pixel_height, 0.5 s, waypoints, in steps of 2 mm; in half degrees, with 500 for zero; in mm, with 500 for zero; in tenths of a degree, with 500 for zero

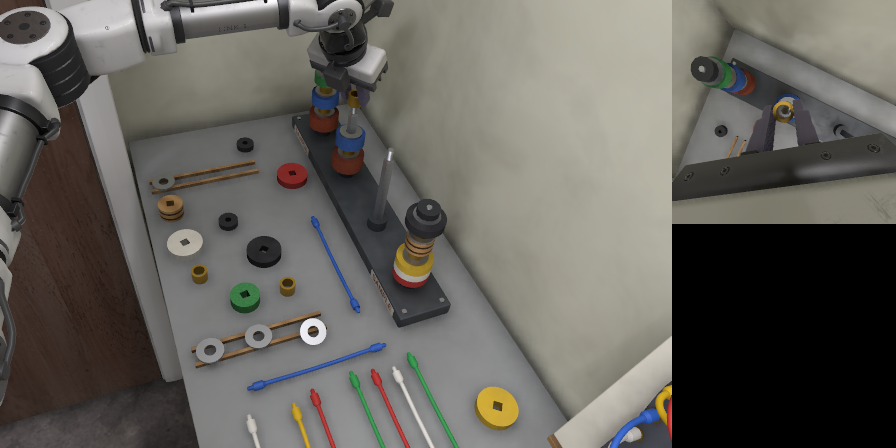R 75 554 794, 22 90 37, 86 0 -50, 24. Base. Camera 1555, 6 74 67, 100 -8 0

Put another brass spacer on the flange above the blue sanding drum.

R351116478500500500490 B501500500
